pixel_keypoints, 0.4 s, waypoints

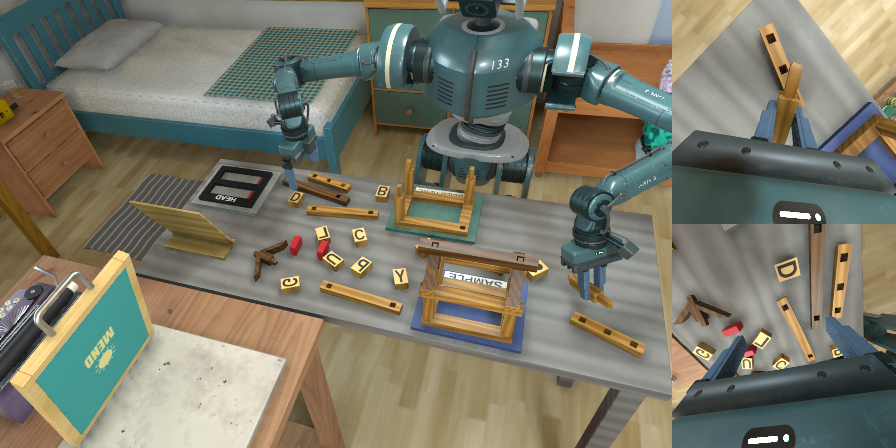R -87 -145 1349, 12 70 71, 45 -67 59, 110. L 552 146 1064, 21 90 39, -96 26 -10, 22. Base. Camera 1001, -12 -70 -70

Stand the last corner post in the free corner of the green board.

R460366500 L738483552729562531738563524 B500500500
